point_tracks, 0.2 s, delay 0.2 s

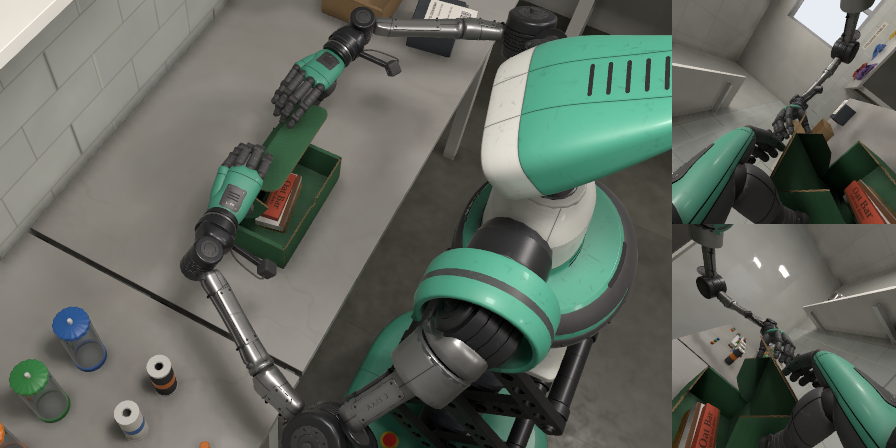R -72 -200 1429, -54 78 32, -25 21 -94, 81, tips 15 -2 124, 21 95 125, 4 95 125, -12 95 122, -28 96 107. L -146 -77 1349, 4 -24 97, -41 88 23, 81, tips 15 1 124, 21 -95 125, 4 -95 125, -12 -95 122, -28 -96 107. Base. Camera 1321, 6 -52 -85
0: (331.1, 63.5, 1.390)
1: (304.6, 115.0, 1.476)
2: (288.3, 119.2, 1.381)
3: (0.015, -0.002, 0.124)
4: (0.021, 0.095, 0.125)
5: (0.004, 0.095, 0.125)
6: (-0.012, 0.095, 0.122)
7: (-0.028, 0.096, 0.107)
10: (242.4, 192.8, 1.233)
11: (242.4, 204.9, 1.361)
12: (264.2, 154.0, 1.337)
13: (0.015, 0.001, 0.124)
14: (0.021, -0.095, 0.125)
15: (0.004, -0.095, 0.125)
16: (-0.012, -0.095, 0.122)
17: (-0.028, -0.096, 0.107)
base: (0.000, 0.000, 0.000)

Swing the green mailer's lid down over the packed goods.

0: (349.8, 88.9, 1.418)
1: (314.9, 133.7, 1.495)
2: (312.3, 145.3, 1.417)
3: (0.015, 0.006, 0.125)
4: (0.021, 0.090, 0.126)
5: (0.004, 0.093, 0.125)
6: (-0.012, 0.090, 0.122)
7: (-0.027, 0.092, 0.109)
10: (265.5, 216.6, 1.263)
11: (257.7, 217.9, 1.388)
12: (287.4, 182.8, 1.370)
13: (0.017, -0.002, 0.125)
14: (0.021, -0.093, 0.126)
16: (-0.012, -0.096, 0.121)
17: (-0.028, -0.097, 0.107)
